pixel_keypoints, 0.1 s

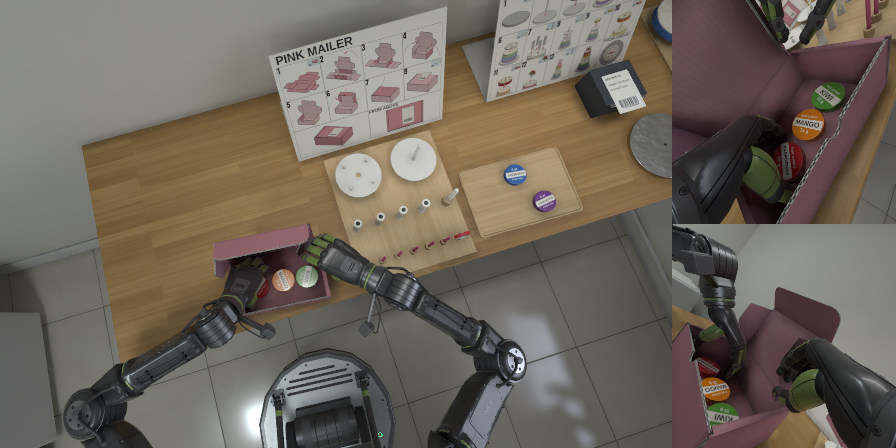R -54 79 939, -60 -14 79, -66 -48 -58, 15, tips 15 32 124, 21 63 125, 4 60 125, -12 63 122, -27 64 110. L -197 156 1026, 1 21 98, -27 94 -20, 73, tips 14 -1 124, 21 -89 125, 4 -89 125, -12 -91 121, -27 -91 109. Base. Camera 1050, 0 -22 -97

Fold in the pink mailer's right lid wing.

R495569499474552503463537500t500501499i500499500m500503501r500500500l500500500 L412586513417616512428568511t501496500i500500500m500500501r500499500l500498500 B500500500
